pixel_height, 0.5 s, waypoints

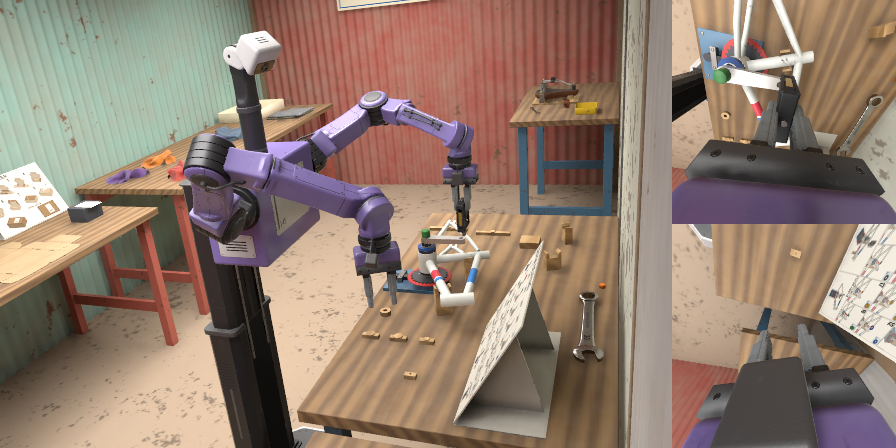R 17 652 1230, 0 100 0, 100 0 5, 39. L 291 663 1772, 0 100 0, 92 0 -38, 21. Base. Camera 933, -5 35 93, 99 13 0

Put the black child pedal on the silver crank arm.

R381297282 L458208257500500500479 B500500500
